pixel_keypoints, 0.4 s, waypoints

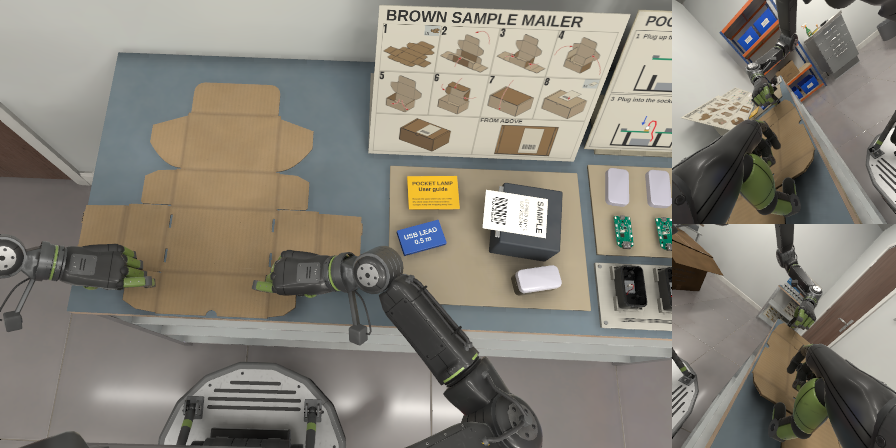R -98 123 987, -33 27 90, -94 -14 -31, 29, tips 15 17 107, 16 77 108, 6 43 74, -10 40 66, -21 39 60. L -366 114 990, 34 29 89, -94 7 34, 29, tips 16 -17 106, 16 -78 107, 6 -43 74, -10 -40 66, -22 -39 60. Base. Camera 1014, 0 -31 -95

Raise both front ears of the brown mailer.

R459581494452601493429596494t500501500i500500500m500500500r500500500l500500500 L257570495297591494316590495t498498499i500500500m500500500r500500500l500500500 B500500500
